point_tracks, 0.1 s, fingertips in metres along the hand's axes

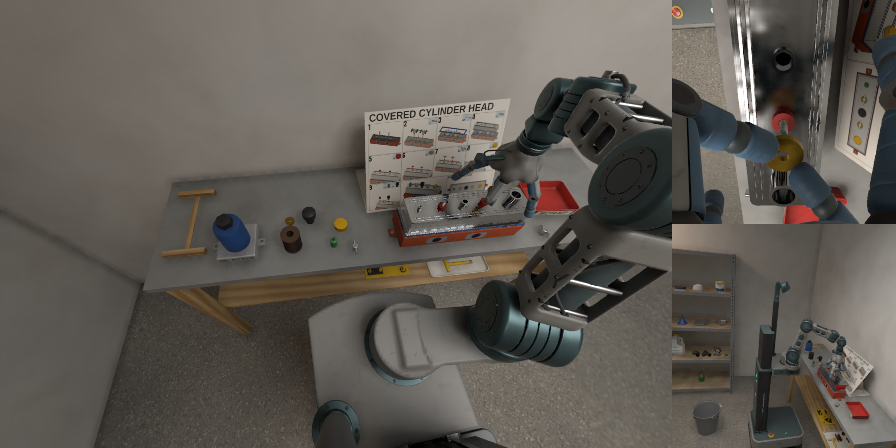R 408 -80 681, 0 52 85, 62 -67 41, 18, tips 0 -19 127, 97 0 155, 0 19 128, -98 0 155. Base. Head -10 58. Camera 696, 0 -53 -85
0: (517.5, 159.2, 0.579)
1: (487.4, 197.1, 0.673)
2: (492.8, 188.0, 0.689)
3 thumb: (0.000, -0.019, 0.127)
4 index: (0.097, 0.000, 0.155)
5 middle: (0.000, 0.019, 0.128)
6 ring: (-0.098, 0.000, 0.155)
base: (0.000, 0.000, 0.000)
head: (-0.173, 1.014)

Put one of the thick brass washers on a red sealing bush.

0: (512.7, 165.0, 0.594)
1: (485.1, 199.5, 0.692)
2: (488.4, 194.0, 0.701)
3 thumb: (0.000, -0.017, 0.126)
4 index: (0.097, 0.000, 0.156)
5 middle: (0.000, 0.016, 0.124)
